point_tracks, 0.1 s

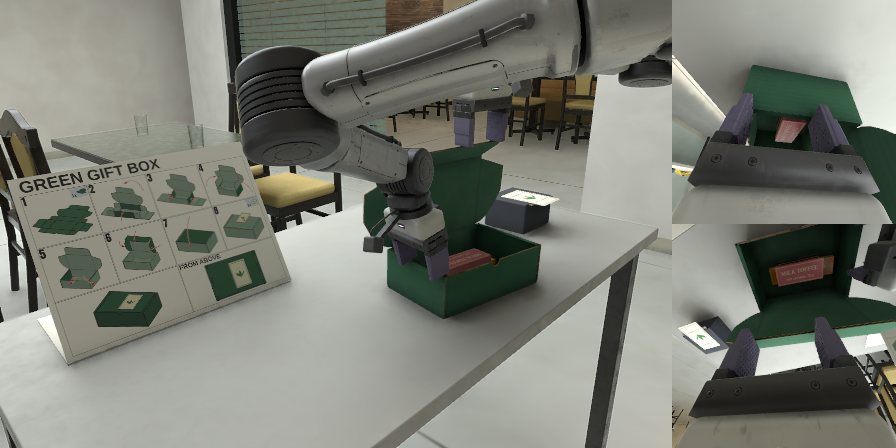R 261 -158 957, 3 94 34, -84 21 -50, 70. L 149 65 908, 24 86 45, -54 -26 80, 70. Base. Camera 458, -3 -94 -33
0: (483.5, 66.7, 0.916)
1: (496.3, 132.6, 0.979)
2: (461.3, 138.7, 0.934)
10: (408.9, 199.6, 0.854)
11: (404.7, 253.0, 0.944)
12: (439.8, 269.8, 0.872)
base: (0.000, 0.000, 0.000)

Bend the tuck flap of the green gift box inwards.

0: (487.0, 84.9, 0.917)
1: (499.7, 149.5, 0.980)
2: (464.9, 156.5, 0.935)
10: (409.2, 201.6, 0.856)
11: (404.5, 254.8, 0.945)
12: (439.6, 271.8, 0.873)
